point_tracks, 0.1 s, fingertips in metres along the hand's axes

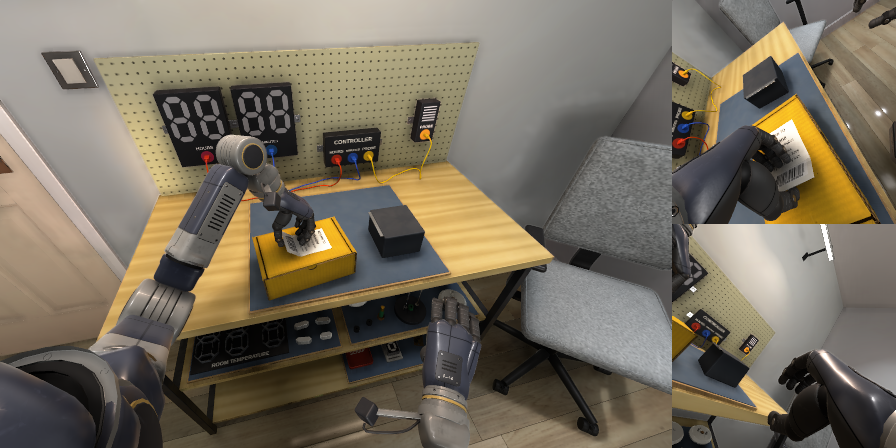R 185 176 514, 27 -13 95, 17 -97 -18, 39, tips 15 20 125, 21 74 125, 4 74 125, -13 74 122, -28 76 109. L -101 39 652, -19 80 56, -87 12 -47, 34, tips 15 -20 123, 21 -68 125, 4 -70 125, -13 -70 122, -28 -72 109. Base. Head 17 41. Camera 561, 0 -76 -65
0: (440.6, 355.8, 0.399)
1: (431.1, 332.4, 0.519)
2: (438.5, 303.5, 0.509)
3 thumb: (0.015, 0.020, 0.125)
4 index: (0.021, 0.074, 0.125)
5 middle: (0.004, 0.074, 0.125)
6 ring: (-0.013, 0.074, 0.122)
7 little: (-0.028, 0.076, 0.109)
10: (297.9, 195.6, 0.585)
11: (280.7, 241.3, 0.639)
12: (302.5, 237.9, 0.665)
13 thumb: (0.015, -0.020, 0.123)
14 index: (0.021, -0.068, 0.125)
15 middle: (0.004, -0.070, 0.125)
16 ring: (-0.013, -0.070, 0.122)
17 little: (-0.028, -0.072, 0.109)
base: (0.000, 0.000, 0.000)
head: (0.303, 0.709)

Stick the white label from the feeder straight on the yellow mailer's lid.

0: (440.3, 355.8, 0.399)
1: (430.9, 332.5, 0.519)
2: (438.3, 303.3, 0.509)
4 index: (0.021, 0.074, 0.126)
5 middle: (0.004, 0.074, 0.126)
7 little: (-0.027, 0.076, 0.109)
10: (296.8, 196.8, 0.584)
11: (277.4, 242.6, 0.637)
12: (303.1, 238.8, 0.666)
13 thumb: (0.016, -0.016, 0.124)
14 index: (0.021, -0.074, 0.125)
15 middle: (0.004, -0.074, 0.125)
16 ring: (-0.012, -0.074, 0.122)
17 little: (-0.028, -0.076, 0.109)
base: (0.000, 0.000, 0.001)
